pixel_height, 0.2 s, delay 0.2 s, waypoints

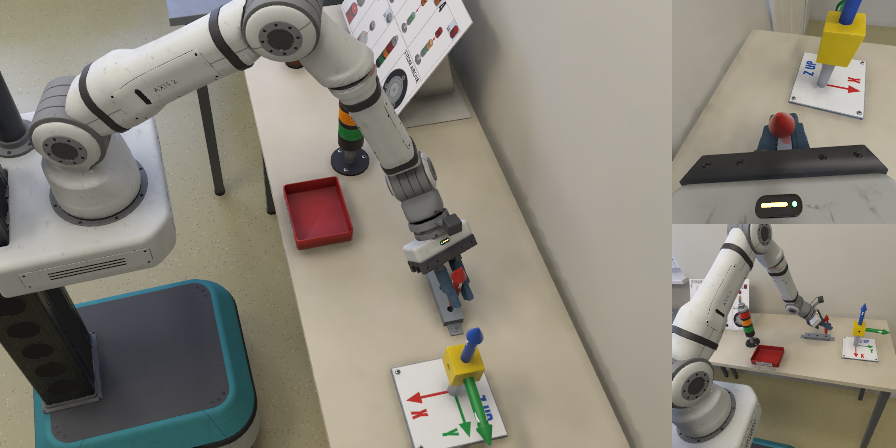R 229 1106 656, 41 68 -61, -84 1 -55, 16. Camera 1184, 1 81 59, 100 -2 0

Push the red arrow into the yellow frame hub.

R460295081500500500484
